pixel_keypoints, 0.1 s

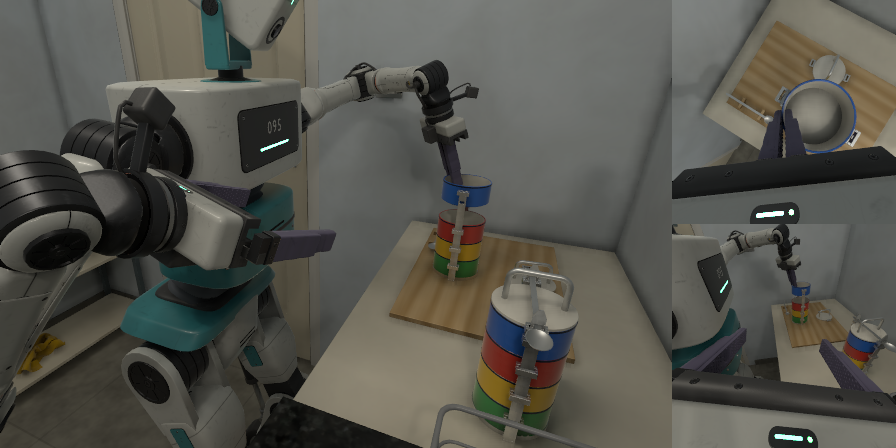R -69 -8 479, 47 0 88, 81 39 -43, 128. L 298 -108 974, 35 82 45, 27 37 -89, 5. Base. Camera 507, 1 -92 -38

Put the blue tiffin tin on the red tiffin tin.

R368486500401457500491526499 L606373503618440506615437500 B500500500
